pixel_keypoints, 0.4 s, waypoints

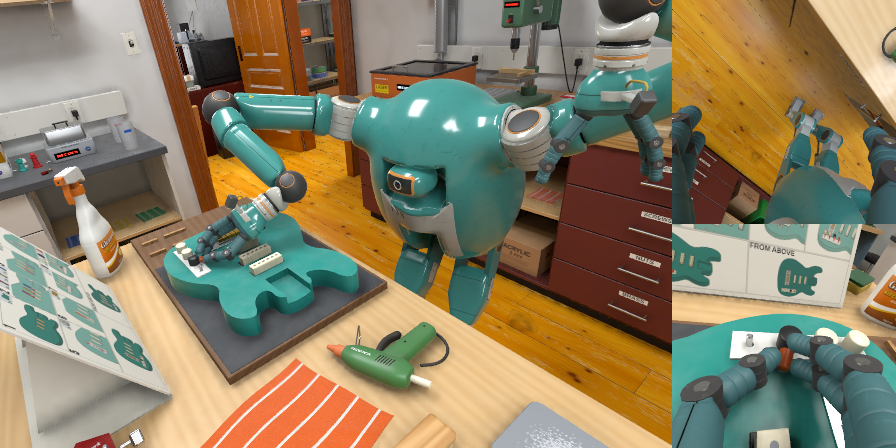R -281 65 895, -77 63 -9, -54 -58 61, 5, tips 0 -11 145, 12 11 148, -12 12 147. L 386 -78 608, 11 87 47, -99 3 16, 126, tips 0 75 145, 12 -74 147, -12 -74 147. Base. Camera 1397, -11 -87 -48

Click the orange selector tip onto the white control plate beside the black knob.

R414492499372548501369541496t500509497i500492496m500491497 L775296500 B500500500
